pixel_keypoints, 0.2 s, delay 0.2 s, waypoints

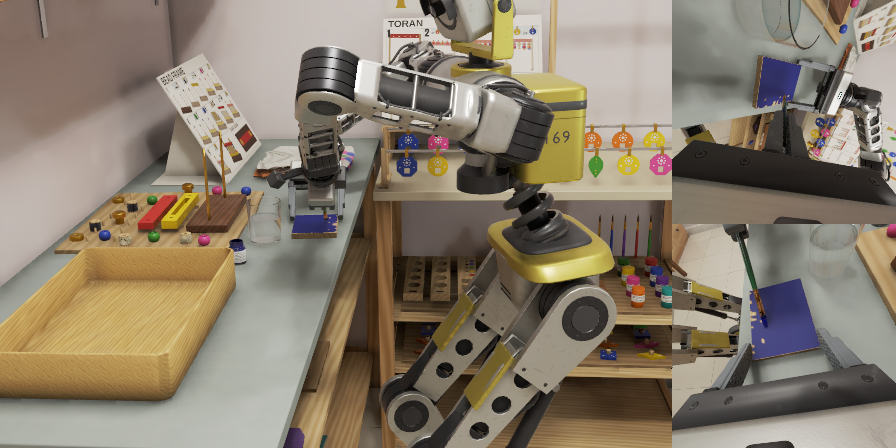R -41 -22 1938, 0 87 -50, -100 2 4, 89. L -24 -51 1788, 2 36 93, -1 -93 36, 5. Base. Camera 591, -4 -95 -31

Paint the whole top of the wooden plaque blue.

R480412500503482500456483500 L484415496488449495488463496 B500500500
